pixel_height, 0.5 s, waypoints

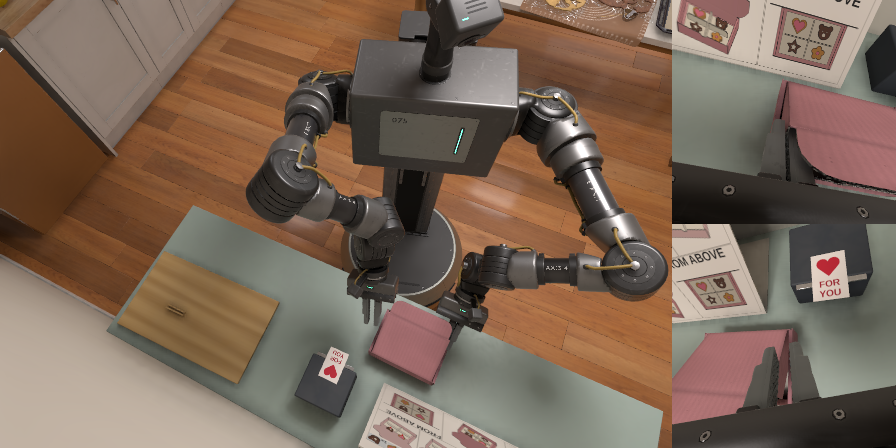R 18 1026 240, -4 79 -61, -96 15 25, 13. L 202 1093 192, -34 64 -68, -90 -1 44, 1. Base. Camera 1181, -6 90 43, 100 7 0

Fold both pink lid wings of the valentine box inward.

R379337141500465476555 L446342079493500503499 B500500500
